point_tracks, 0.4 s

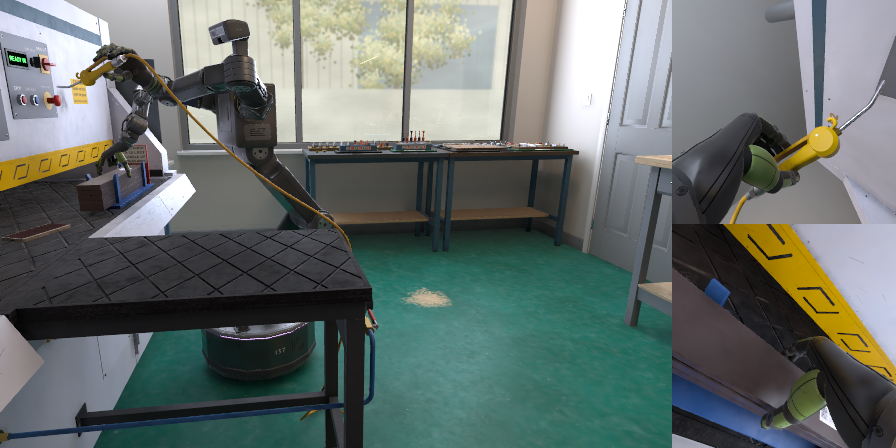R -880 -196 1763, -3 93 37, -99 2 -11, 90, tips 15 -6 124, 24 99 126, 6 99 125, -10 41 62, -21 39 57. L -648 -440 1228, -30 34 -89, 41 89 20, 30, tips 15 -20 126, 20 -65 127, 4 -65 125, -12 -65 122, -27 -59 109. Base. Camera 359, 0 -97 -26
0: (109.4, 143.8, 1.719)
1: (128.7, 173.7, 1.769)
2: (99.7, 173.8, 1.756)
3: (0.015, -0.006, 0.124)
4: (0.024, 0.099, 0.126)
5: (0.006, 0.099, 0.125)
6: (-0.010, 0.041, 0.062)
7: (-0.021, 0.039, 0.057)
10: (132.4, 64.0, 1.335)
11: (106.4, 73.3, 1.233)
12: (97.0, 56.1, 1.223)
13: (0.015, -0.020, 0.126)
14: (0.020, -0.065, 0.127)
15: (0.004, -0.065, 0.125)
16: (-0.012, -0.065, 0.122)
17: (-0.027, -0.059, 0.109)
base: (0.000, 0.000, 0.000)

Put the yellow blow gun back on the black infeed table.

0: (109.3, 133.7, 1.713)
1: (129.4, 164.0, 1.764)
2: (98.8, 164.0, 1.750)
3: (0.015, -0.009, 0.124)
4: (0.023, 0.102, 0.126)
5: (0.006, 0.102, 0.125)
6: (-0.010, 0.041, 0.065)
7: (-0.021, 0.039, 0.059)
10: (132.4, 63.9, 1.335)
11: (104.9, 70.5, 1.231)
12: (98.4, 58.4, 1.225)
13: (0.015, -0.035, 0.124)
14: (0.021, -0.059, 0.125)
15: (0.004, -0.063, 0.125)
16: (-0.012, -0.063, 0.121)
